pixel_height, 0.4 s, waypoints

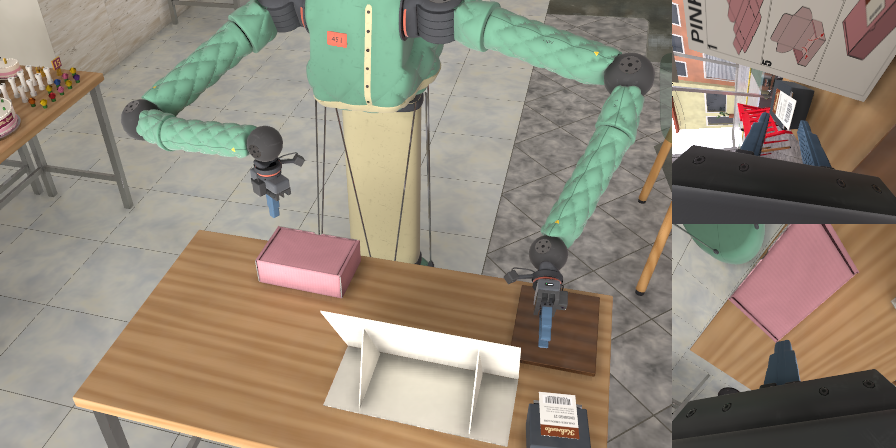R -233 1113 1526, 0 100 0, 64 0 -77, 0. L 387 1199 1116, -20 43 -88, 10 90 42, 41. Base. Camera 1346, -4 61 79, 100 6 0

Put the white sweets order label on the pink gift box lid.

R273211232 L558374101490499503500 B500500500
